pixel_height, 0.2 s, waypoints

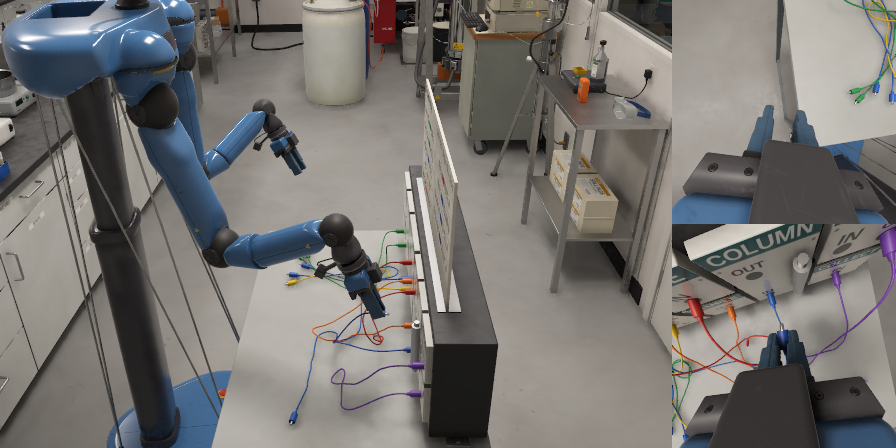R 71 897 1194, 40 92 -6, -16 1 -99, 13. L -147 892 1975, 47 87 -16, -33 1 -94, 28. Base. Camera 1094, -1 49 87, 100 3 0

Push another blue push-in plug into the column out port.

R398309189499487498487 L299168202500500501500 B500500500
